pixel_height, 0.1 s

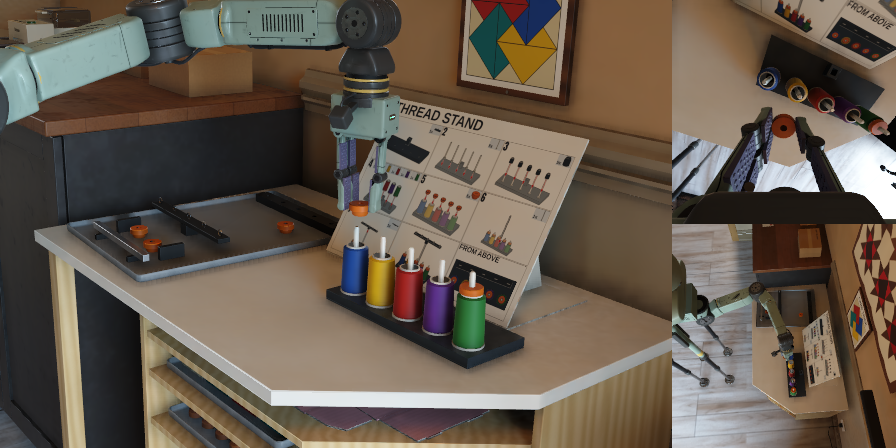R 45 354 1261, -1 100 -1, 87 0 -49, 29. Base. Camera 538, 1 30 95, 100 -2 0

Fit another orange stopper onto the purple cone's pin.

R384192197501518499471 B500500500
